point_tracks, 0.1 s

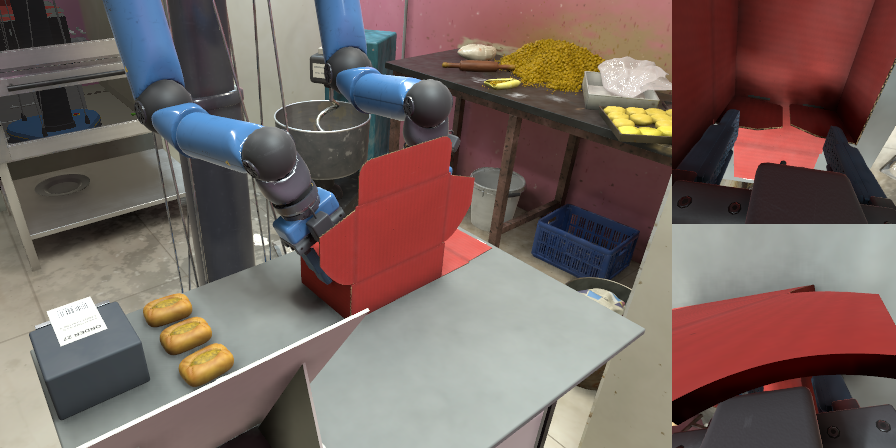R -1 65 872, 41 73 55, -73 62 -28, 44. L 148 0 977, 0 86 51, -60 -40 69, 83. Base. Camera 604, 0 -87 -50
0: (301.3, 207.9, 0.806)
1: (348.6, 250.4, 0.881)
2: (319.6, 276.1, 0.863)
10: (422.1, 161.7, 0.916)
11: (397.7, 211.7, 1.012)
12: (437.6, 234.7, 0.941)
base: (0.000, 0.000, 0.000)

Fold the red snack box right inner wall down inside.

0: (312.6, 204.7, 0.817)
1: (350.6, 256.2, 0.888)
2: (320.8, 277.2, 0.863)
10: (422.6, 165.5, 0.918)
11: (397.4, 214.1, 1.015)
12: (437.2, 238.2, 0.944)
